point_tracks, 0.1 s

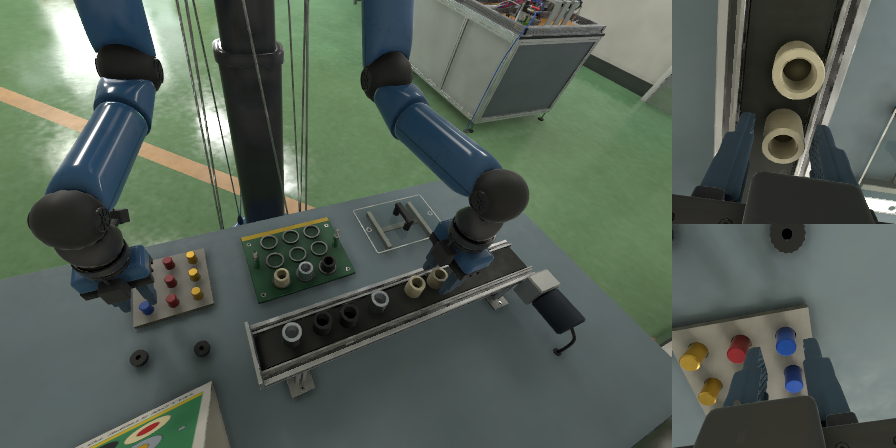R -359 136 552, -12 63 76, -91 23 -33, 32. L 203 102 598, -11 63 76, -39 -74 56, 46. Base. Camera 614, 12 -64 -76
0: (107.6, 262.8, 0.461)
1: (153.5, 293.6, 0.561)
2: (121.2, 302.6, 0.544)
10: (464.6, 238.7, 0.506)
11: (428.6, 261.4, 0.616)
12: (448.0, 289.4, 0.579)
base: (0.000, 0.000, 0.000)

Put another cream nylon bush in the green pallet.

0: (107.5, 262.7, 0.460)
1: (153.3, 293.5, 0.561)
2: (121.0, 302.5, 0.543)
10: (464.5, 238.3, 0.507)
11: (434.1, 269.2, 0.606)
12: (441.8, 280.3, 0.591)
